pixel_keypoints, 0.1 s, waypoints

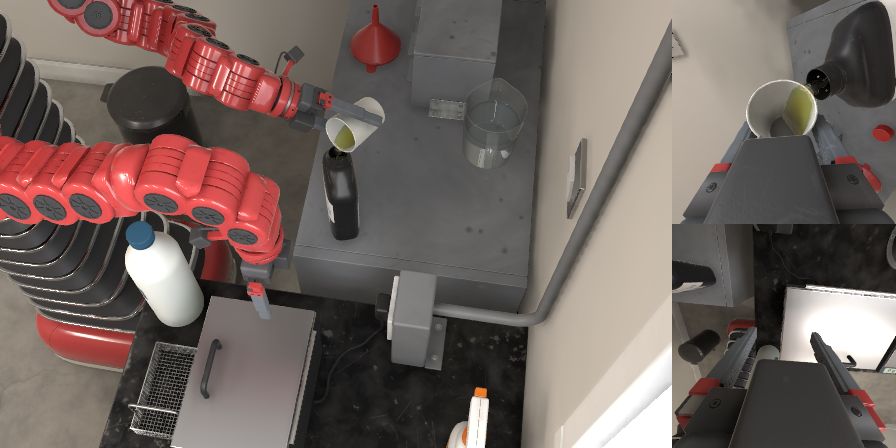R -98 94 1190, 5 48 88, -18 87 -46, 80. L 49 -167 1349, 88 27 39, -46 25 85, 63. Camera 1351, -5 -48 -88

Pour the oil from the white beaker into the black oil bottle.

R425536500442546500428634500 L464324499517366497538343499
